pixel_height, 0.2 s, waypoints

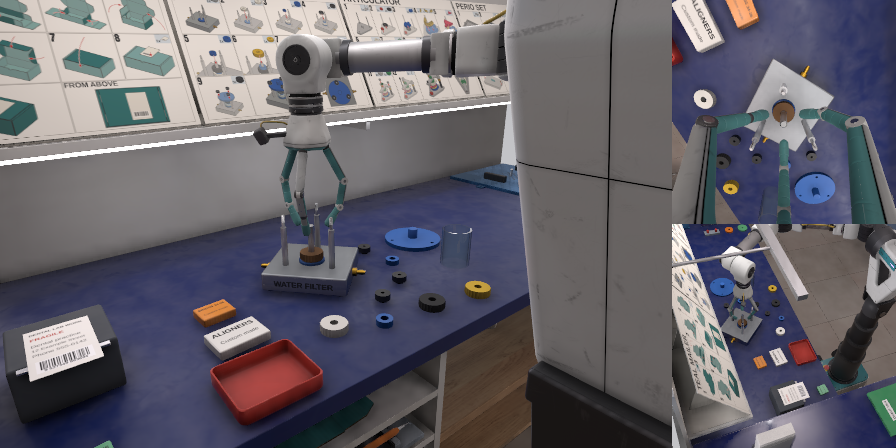R -52 294 803, 0 100 0, 19 0 98, 54, tips 0 -33 199, 29 17 199, -29 17 199. Base. Camera 408, -1 35 94, 100 2 0

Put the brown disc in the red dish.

R311244070500500500500i500500500m500500500 B500500500
